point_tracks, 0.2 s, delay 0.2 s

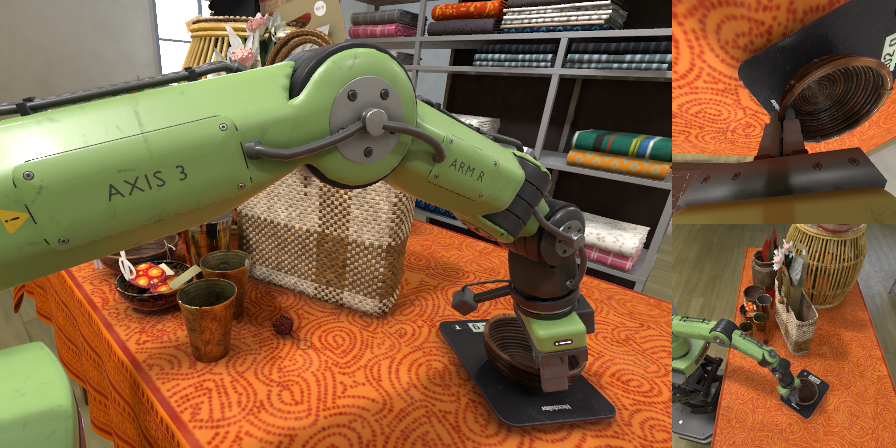R 277 195 491, 30 86 42, 9 -46 88, 7. Camera 405, 6 -93 -35
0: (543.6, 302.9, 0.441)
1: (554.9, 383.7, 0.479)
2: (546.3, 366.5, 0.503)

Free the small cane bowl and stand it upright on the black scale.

0: (542.8, 303.1, 0.442)
1: (556.5, 388.3, 0.474)
2: (543.9, 362.8, 0.509)
